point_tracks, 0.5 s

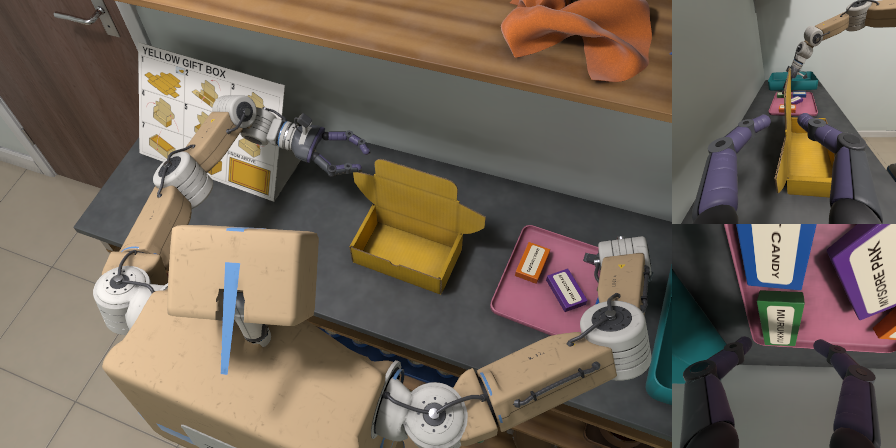R 589 92 1481, 30 11 95, -90 -29 32, 72, tips 0 -46 146, 0 43 147. L 50 -139 1497, 93 32 -17, -36 80 -48, 31, tips 0 24 146, 0 -24 147. Base. Camera 1397, -11 -55 -83
0: (618.9, 263.3, 1.368)
1: (636.8, 273.3, 1.467)
2: (591.7, 259.8, 1.496)
3: (0.000, -0.046, 0.146)
4: (0.000, 0.043, 0.147)
10: (306.3, 141.0, 1.518)
11: (354.2, 166.8, 1.484)
12: (362.5, 148.7, 1.509)
13: (0.000, 0.024, 0.146)
14: (0.000, -0.024, 0.147)
base: (0.000, 0.000, 0.000)

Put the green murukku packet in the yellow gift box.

0: (616.4, 268.2, 1.383)
1: (629.6, 276.1, 1.485)
2: (594.5, 265.6, 1.508)
3: (0.000, -0.035, 0.146)
4: (0.000, 0.034, 0.147)
10: (306.4, 141.0, 1.518)
11: (354.2, 166.8, 1.485)
12: (362.5, 148.7, 1.509)
13: (0.000, 0.025, 0.146)
14: (0.000, -0.025, 0.147)
